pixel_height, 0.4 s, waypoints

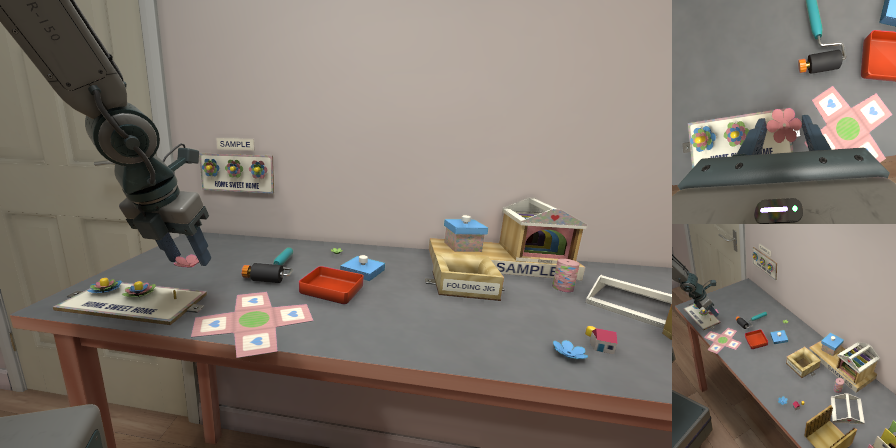R -248 205 529, 10 90 42, 97 0 -24, 51. Base. Camera 294, 1 26 96, 100 -2 0

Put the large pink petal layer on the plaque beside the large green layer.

R172269061501493500499
